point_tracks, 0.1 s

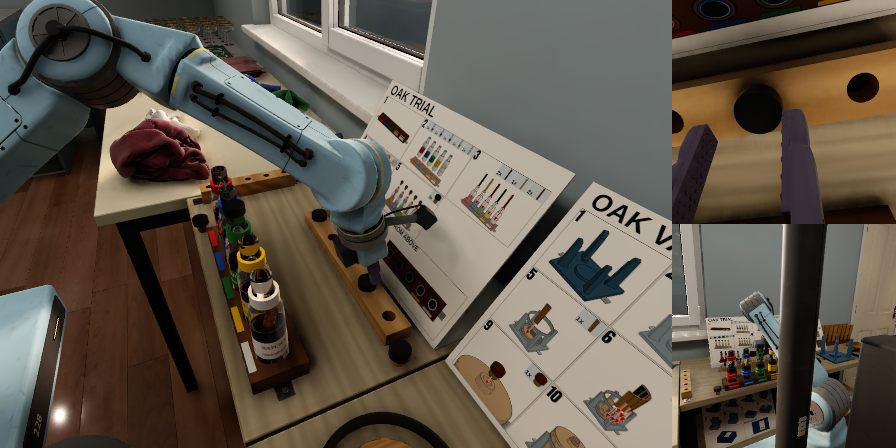R 58 79 579, 22 72 66, 42 54 -73, 42. Base. Camera 477, 1 -80 -60
0: (359.0, 217.4, 0.500)
1: (363.0, 261.2, 0.601)
2: (382.5, 286.6, 0.556)
base: (0.000, 0.000, 0.000)

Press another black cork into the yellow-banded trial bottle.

0: (360.0, 220.1, 0.502)
1: (364.1, 263.2, 0.604)
2: (383.7, 288.6, 0.559)
